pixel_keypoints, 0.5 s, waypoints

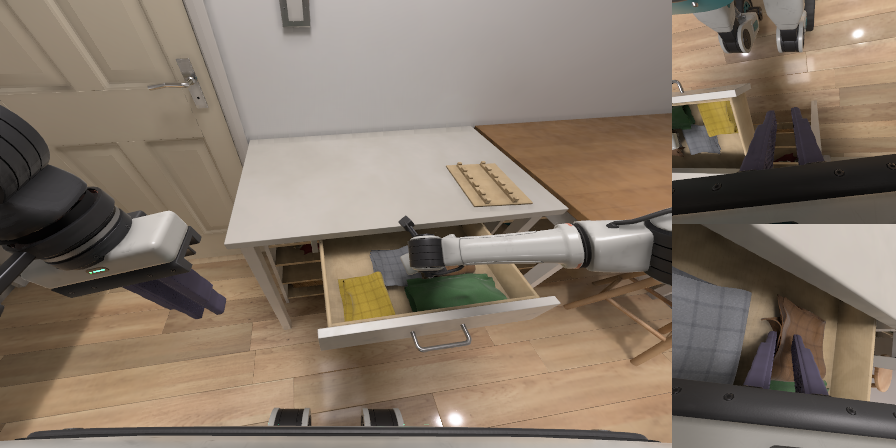R 286 95 648, 45 15 88, 82 -45 -34, 22. L -191 121 331, 18 64 75, -97 22 4, 22. Base. Head 0 48. Camera 1259, 0 -67 -74

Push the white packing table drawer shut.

R585543481582551484596542485 L303560500 B500500500
